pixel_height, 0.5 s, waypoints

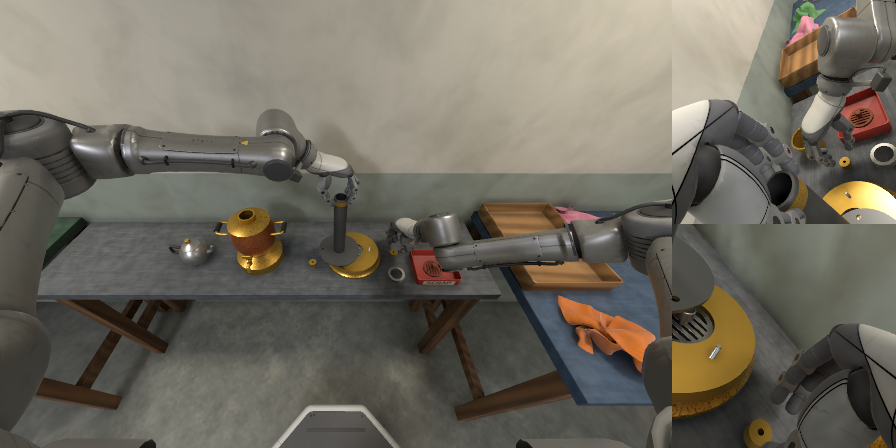R 204 628 500, -2 100 5, -39 -5 92, 33, tips 15 26 134, 25 75 136, 7 75 135, -11 75 131. L 8 406 478, 9 100 3, -93 10 -35, 29, tips 16 -33 132, 28 -76 134, 5 -79 134, -12 -85 131. Base. Head 0 46. Camera 684, 0 72 69, 100 0 0

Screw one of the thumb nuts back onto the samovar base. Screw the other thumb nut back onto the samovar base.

R395245056500500500501t499500500i500500500m500499501r500500500 L354195279500502499486t505477491i497510498m500510497r500500500 B500500500
